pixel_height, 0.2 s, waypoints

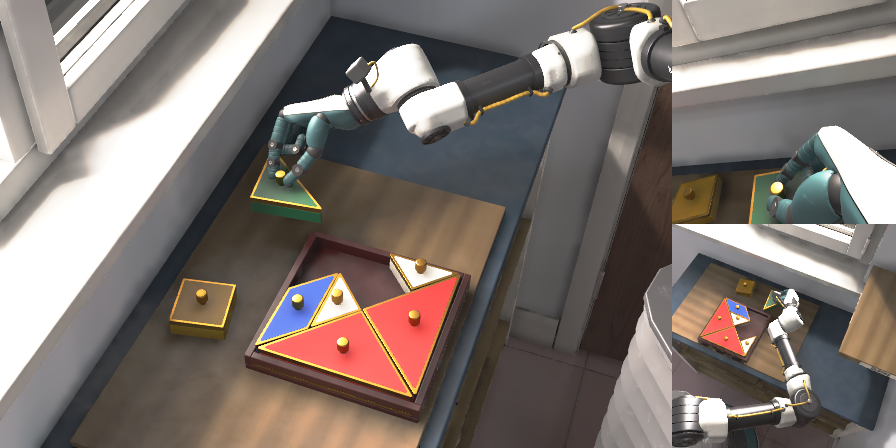R -77 951 1009, -42 68 -60, -81 1 58, 4, tips 16 32 124, 16 57 126, 7 45 63, -10 43 56, -22 42 51. Base. Camera 1084, 0 72 69, 100 0 0

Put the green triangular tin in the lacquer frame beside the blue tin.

R286175134500519501496t502514496i502487495m500500500r500500500l500500500 B500500500
